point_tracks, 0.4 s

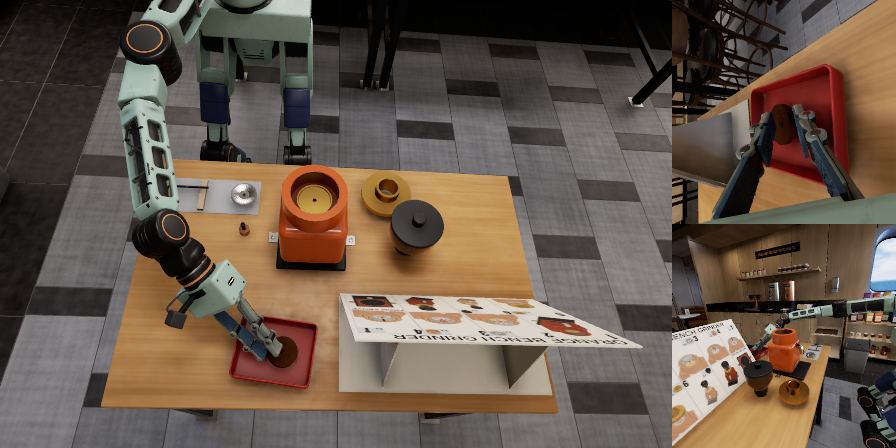R -134 230 782, 54 76 36, -81 36 46, 26. Base. Camera 850, 8 -46 -89
0: (222.8, 301.3, 0.739)
1: (272.8, 342.9, 0.772)
2: (254.6, 348.5, 0.793)
base: (0.000, 0.000, 0.000)

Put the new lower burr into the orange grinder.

0: (220.6, 302.0, 0.738)
1: (270.0, 344.0, 0.772)
2: (251.6, 349.5, 0.793)
